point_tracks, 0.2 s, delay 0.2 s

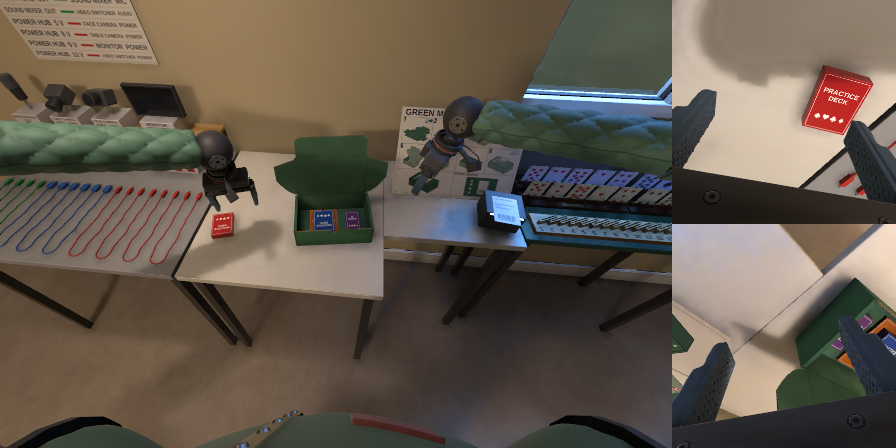R 245 -119 800, -19 56 81, -59 59 -55, 80. L -288 -60 829, -3 53 85, -97 18 -15, 97. Base. Head 0 50. Camera 753, 0 -64 -77
0: (443.3, 147.5, 0.703)
1: (429.5, 171.9, 0.827)
2: (414.4, 190.1, 0.772)
10: (223.6, 174.9, 0.727)
11: (215.0, 205.9, 0.821)
12: (256.3, 199.2, 0.838)
base: (0.000, 0.000, 0.000)
head: (-0.002, 0.872)

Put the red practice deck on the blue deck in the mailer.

0: (442.8, 147.7, 0.703)
1: (429.2, 172.1, 0.827)
2: (414.0, 190.2, 0.772)
10: (200.2, 191.9, 0.780)
11: (194.4, 220.0, 0.871)
12: (233.7, 211.9, 0.892)
